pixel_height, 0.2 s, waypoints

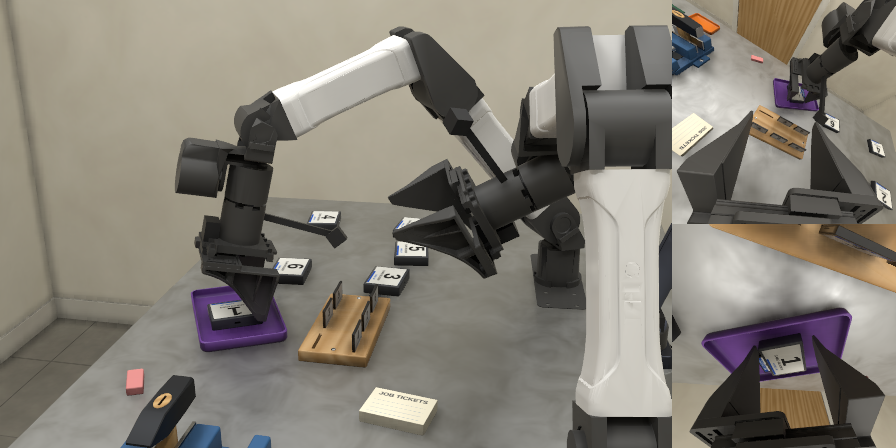R -120 486 1014, -23 97 -7, 25 -1 -97, 68. L 69 324 912, -88 47 11, -1 -23 97, 75. Camera 512, -1 34 94, 100 3 0

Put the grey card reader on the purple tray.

R262282056500500500507 L400213188500500500500
